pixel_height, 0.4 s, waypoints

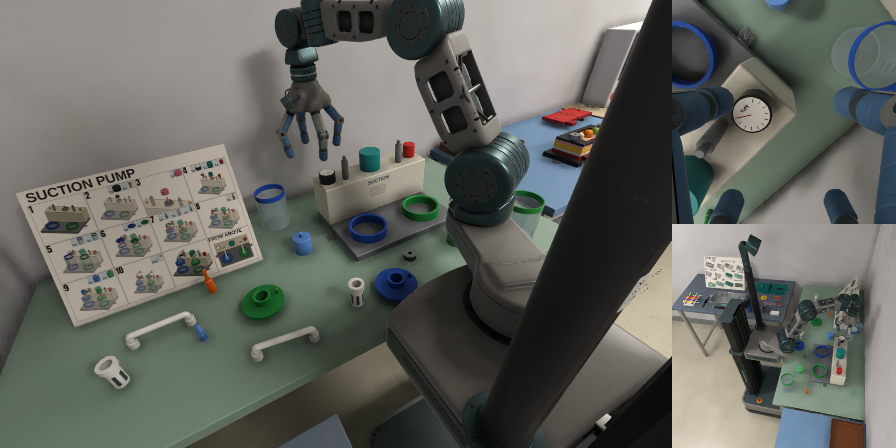R -86 311 773, 0 100 0, -42 0 91, 108, tips 0 -64 157, 63 0 158, 0 63 158, -63 0 158. Base. Camera 534, -5 59 81, 100 9 0

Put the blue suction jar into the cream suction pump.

R300152207500418500501i500500500m500500500r500500500 B500500500
